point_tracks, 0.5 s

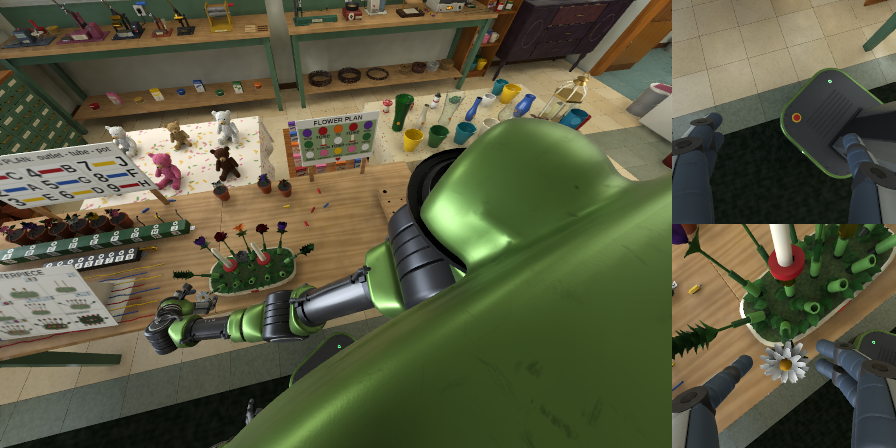R -483 263 809, 9 2 100, 93 36 -9, 69, tips 0 -43 146, 12 43 147, -12 42 147. L -256 711 857, 5 9 99, 98 16 -7, 126, tips 0 75 145, 12 -74 147, -12 -74 147. Base. Head -42 57. Camera 1811, 0 -53 -85
0: (174.7, 307.5, 0.690)
1: (190.7, 291.1, 0.813)
2: (212.1, 300.7, 0.805)
3: (0.000, -0.043, 0.146)
4: (0.012, 0.043, 0.147)
5: (-0.012, 0.042, 0.147)
10: (255.2, 435.8, 0.738)
11: (286.5, 413.0, 0.852)
12: (249.7, 404.7, 0.862)
13: (0.000, 0.075, 0.145)
14: (0.012, -0.074, 0.147)
15: (-0.012, -0.074, 0.147)
base: (0.000, 0.000, 0.000)
head: (-0.729, 1.000)

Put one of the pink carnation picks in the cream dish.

0: (172.9, 308.2, 0.646)
1: (191.9, 290.1, 0.771)
2: (213.2, 303.2, 0.759)
3: (0.000, -0.044, 0.146)
10: (255.2, 435.8, 0.738)
11: (286.5, 413.0, 0.853)
12: (249.7, 404.7, 0.862)
